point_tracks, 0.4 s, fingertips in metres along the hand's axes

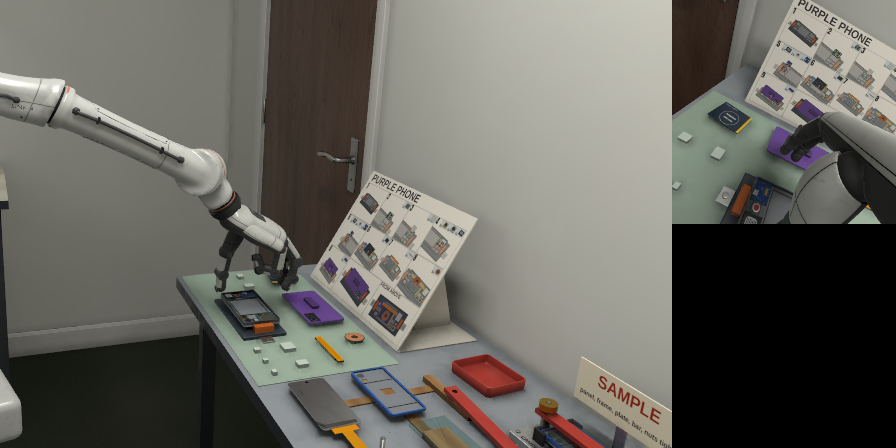R -176 121 1510, -14 90 41, 92 -3 39, 117, tips 22 -2 177, 33 136 179, 9 137 178, -14 57 94, -30 55 85. Base. Camera 1395, 8 -96 -28
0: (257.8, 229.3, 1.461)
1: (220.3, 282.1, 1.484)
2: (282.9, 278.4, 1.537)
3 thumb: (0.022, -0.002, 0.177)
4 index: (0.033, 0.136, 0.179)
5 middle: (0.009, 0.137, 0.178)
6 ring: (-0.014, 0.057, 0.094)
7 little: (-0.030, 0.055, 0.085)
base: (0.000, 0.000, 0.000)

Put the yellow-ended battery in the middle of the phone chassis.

0: (261.2, 224.4, 1.478)
1: (232.1, 276.5, 1.506)
2: (279.1, 274.0, 1.545)
3 thumb: (0.022, 0.014, 0.177)
4 index: (0.034, 0.119, 0.178)
5 middle: (0.008, 0.117, 0.178)
